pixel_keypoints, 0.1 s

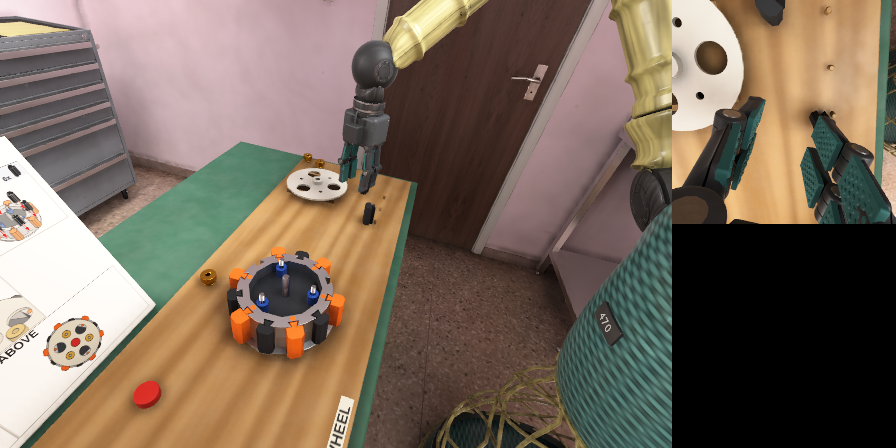R 49 -107 734, -10 80 59, 74 45 -49, 44. Camera 463, 10 -79 -60

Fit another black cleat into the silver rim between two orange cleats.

R529346572514410571530427563
